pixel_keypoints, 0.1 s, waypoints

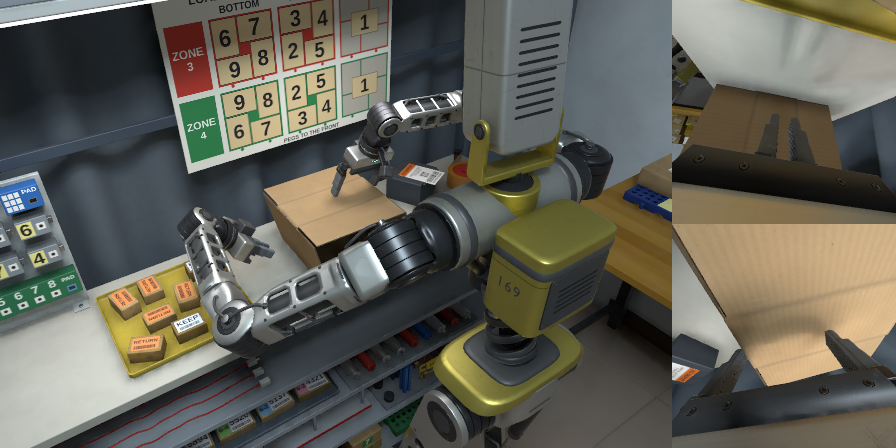R 47 -94 1321, -27 63 73, -81 25 -52, 110. L -165 62 1277, 59 28 76, -57 -52 64, 15. Base. Camera 890, -3 -81 -59

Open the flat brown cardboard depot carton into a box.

R519411501526456501481473495 L374537474409520483426549467 B500500500
